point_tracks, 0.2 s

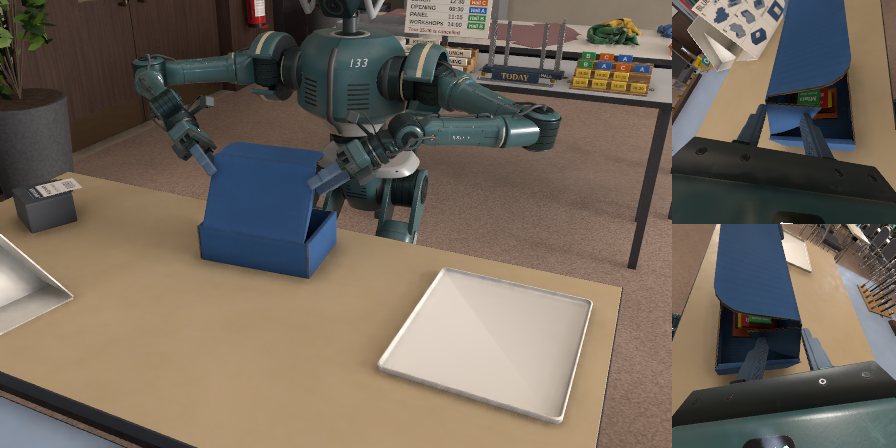R -259 -112 1423, 59 75 -30, -29 -15 -94, 47. L -37 -78 1351, -85 51 15, 28 19 94, 47. Base. Camera 709, -1 -89 -45
0: (186.3, 132.0, 1.460)
1: (222.3, 174.5, 1.455)
2: (208.0, 167.5, 1.392)
10: (367.1, 154.2, 1.332)
11: (322.1, 188.8, 1.382)
12: (312.1, 180.9, 1.319)
base: (0.000, 0.000, 0.000)

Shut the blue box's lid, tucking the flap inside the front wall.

0: (195.1, 140.9, 1.498)
1: (225.6, 182.2, 1.472)
2: (214.8, 170.8, 1.419)
10: (370.7, 163.3, 1.370)
11: (323.5, 196.6, 1.399)
12: (316.2, 184.2, 1.347)
